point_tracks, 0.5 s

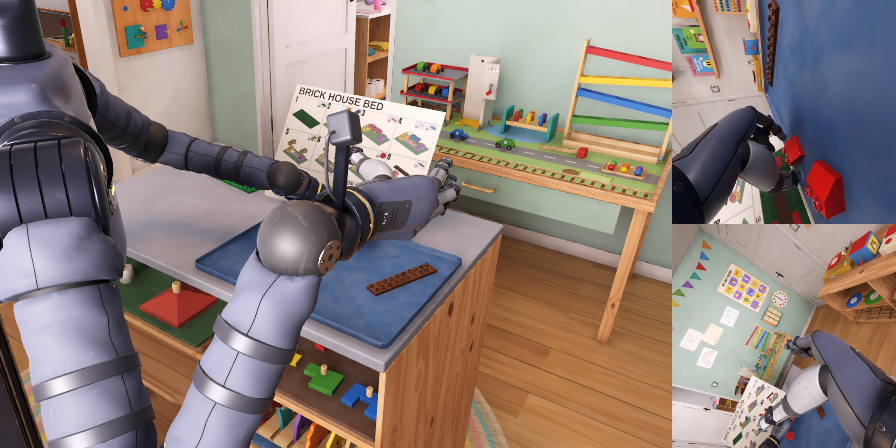R 73 -75 666, 0 -50 87, 98 18 10, 96, tips 15 -12 123, 21 106 124, 4 106 125, -13 107 122, -28 104 102. L 60 12 1282, 50 31 81, -74 -33 59, 30, tips 15 -16 124, 15 -78 126, 6 -43 74, -10 -40 66, -22 -39 60. Base. Camera 1421, 2 -88 -47
0: (408.5, 207.2, 0.562)
1: (348.8, 149.7, 0.660)
2: (444.0, 168.4, 0.672)
3: (0.015, -0.012, 0.123)
4: (0.021, 0.106, 0.124)
5: (0.004, 0.106, 0.125)
6: (-0.013, 0.107, 0.122)
7: (-0.028, 0.104, 0.102)
10: (334.8, 211.1, 1.185)
11: (353.2, 224.6, 1.296)
12: (370.0, 231.9, 1.267)
13: (0.015, -0.016, 0.124)
14: (0.015, -0.078, 0.126)
15: (0.006, -0.043, 0.074)
16: (-0.010, -0.040, 0.066)
17: (-0.022, -0.039, 0.060)
base: (0.000, 0.000, 0.000)

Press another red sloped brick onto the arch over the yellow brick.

0: (408.4, 207.1, 0.562)
1: (348.8, 149.7, 0.660)
2: (443.9, 168.3, 0.672)
10: (334.7, 214.6, 1.188)
11: (354.1, 228.1, 1.298)
12: (369.3, 234.9, 1.271)
13: (0.015, -0.021, 0.124)
14: (0.015, -0.074, 0.126)
16: (-0.010, -0.040, 0.067)
17: (-0.021, -0.040, 0.060)
